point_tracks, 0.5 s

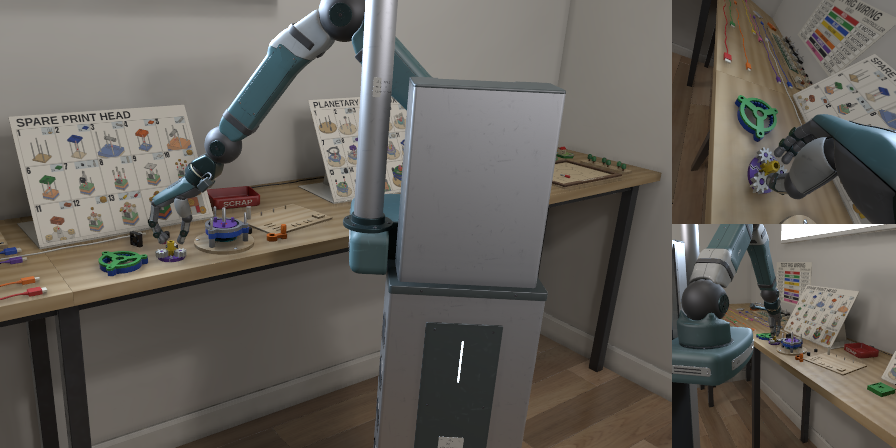R -351 28 1429, -4 94 33, -98 -10 16, 24, tips 15 28 124, 24 66 125, 7 66 125. Base. Camera 558, 4 -94 -33
0: (168.6, 182.0, 1.389)
1: (180.5, 237.1, 1.425)
2: (161.3, 235.1, 1.432)
3: (0.015, 0.028, 0.124)
4: (0.024, 0.066, 0.125)
5: (0.007, 0.066, 0.125)
base: (0.000, 0.000, 0.000)

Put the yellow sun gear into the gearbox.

0: (168.5, 186.8, 1.391)
1: (180.2, 241.7, 1.427)
2: (161.6, 239.7, 1.434)
3: (0.015, 0.030, 0.124)
4: (0.024, 0.064, 0.125)
5: (0.007, 0.063, 0.125)
